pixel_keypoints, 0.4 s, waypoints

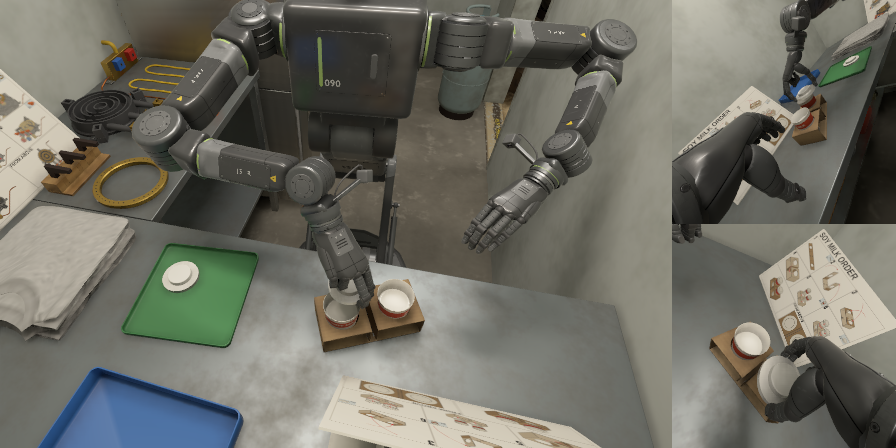R 27 112 737, 0 64 77, 54 65 -54, 75, tips 15 4 124, 25 93 125, 7 95 125, -10 42 57, -22 41 52. L 301 23 776, -32 78 54, 73 -16 66, 89, tips 15 5 124, 21 -99 125, 4 -99 125, -13 -99 122, -27 -96 106. Base. Camera 763, 0 -65 -76

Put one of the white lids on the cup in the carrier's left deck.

R565535492545567488571612498t500513500i499493500m500494500r501499501l501500500 L677443500655510498632523503t500499500i500500500m500501499r500500500l499497498 B500500500
